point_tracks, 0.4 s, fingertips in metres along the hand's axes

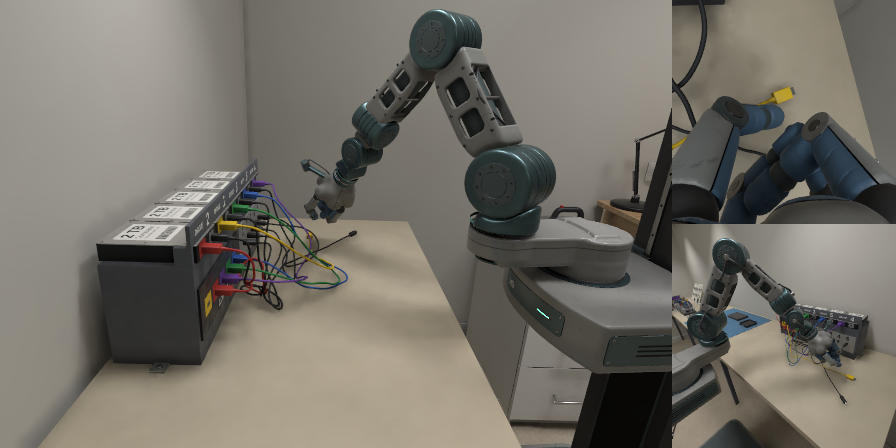R -43 -26 1133, -39 52 76, 84 -14 53, 8, tips 0 -13 157, -23 0 95, 0 13 158, 16 0 125. Base. Camera 434, 3 -94 -33
0: (336.3, 187.3, 1.042)
1: (314.5, 214.1, 1.126)
2: (323.3, 212.7, 1.141)
3 thumb: (0.000, -0.013, 0.157)
4 index: (-0.023, 0.000, 0.095)
5 middle: (0.000, 0.013, 0.158)
6 ring: (0.016, 0.000, 0.125)
base: (0.000, 0.000, 0.000)

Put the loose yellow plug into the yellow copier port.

0: (320.2, 195.7, 1.032)
1: (307.6, 220.5, 1.130)
2: (317.6, 219.9, 1.137)
4 index: (-0.023, 0.000, 0.098)
5 middle: (0.000, 0.013, 0.157)
6 ring: (0.020, 0.000, 0.120)
base: (0.000, 0.000, 0.001)
